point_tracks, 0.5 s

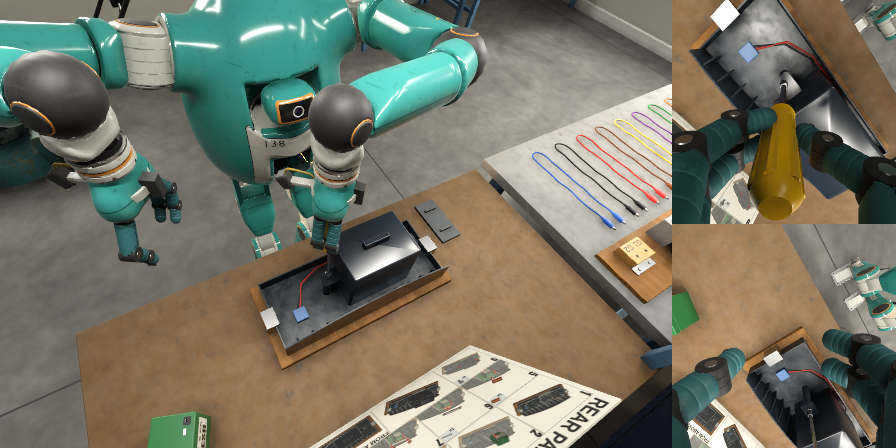R -260 16 493, -6 55 83, 4 -83 56, 55, tips 0 -37 146, 12 35 147, -12 35 147. L -9 16 564, -6 57 82, 24 -79 57, 13, tips 0 15 144, 12 -13 145, -12 -17 146. Base. Camera 742, 6 -55 -83
0: (119.6, 179.8, 0.393)
1: (149.1, 256.3, 0.472)
2: (166.1, 213.0, 0.513)
3: (0.000, -0.037, 0.146)
4: (0.012, 0.035, 0.147)
5: (-0.012, 0.035, 0.147)
10: (333.9, 185.5, 0.466)
11: (332.3, 224.8, 0.573)
12: (327.3, 240.7, 0.555)
13: (0.000, 0.015, 0.144)
14: (0.012, -0.013, 0.145)
15: (-0.012, -0.017, 0.146)
base: (0.000, 0.000, 0.000)

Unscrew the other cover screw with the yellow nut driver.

0: (119.7, 179.9, 0.393)
1: (149.1, 256.5, 0.472)
2: (166.2, 212.8, 0.514)
10: (331.7, 187.2, 0.464)
11: (325.6, 229.8, 0.567)
12: (332.1, 238.4, 0.558)
13: (0.000, -0.004, 0.136)
14: (0.012, -0.002, 0.141)
15: (-0.012, 0.003, 0.137)
